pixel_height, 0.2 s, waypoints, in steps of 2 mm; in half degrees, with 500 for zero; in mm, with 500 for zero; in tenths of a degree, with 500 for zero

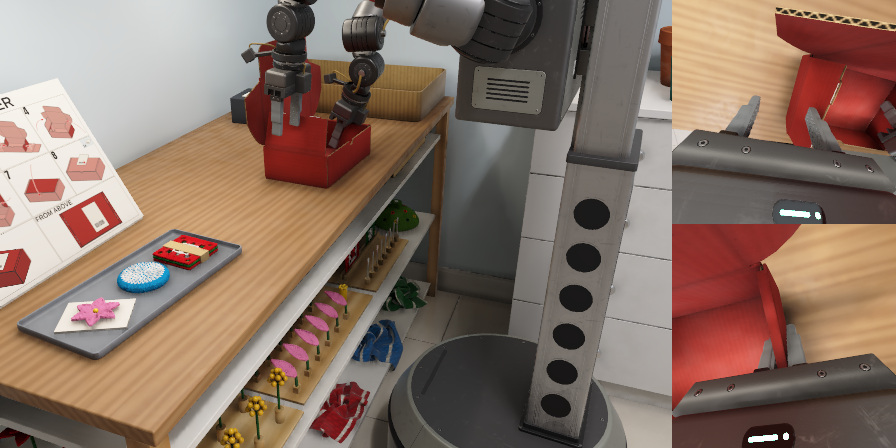R -7 501 1503, -36 91 18, 42 -1 91, 9. L -108 379 1251, -9 99 4, 42 0 91, 64. Base. Camera 1283, 0 44 90, 100 1 0

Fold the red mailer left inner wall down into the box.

R334143387502500503498 L289125447508500517501 B500500500
